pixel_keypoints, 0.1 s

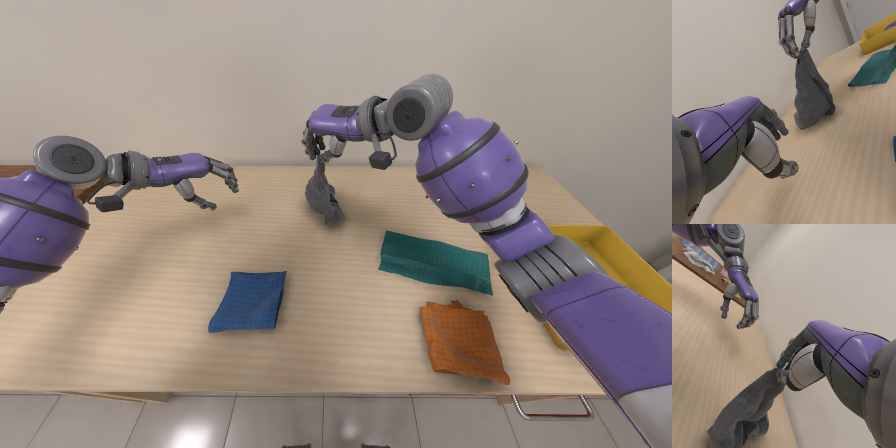R -36 -140 464, -28 33 90, -82 -57 -4, 0, tips 16 43 122, 21 58 124, 4 57 125, -12 55 122. L -259 -63 508, 26 46 85, -70 70 -17, 45, tips 15 -17 124, 21 -77 125, 4 -77 125, -13 -78 122. Base. Head 0 48. Camera 1291, 0 -67 -74

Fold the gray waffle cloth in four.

R506303419488385436480375435t500502499i500499499m500500500r500500500 L340401500375471501396445499t500499500i500500500m500500500r500500500
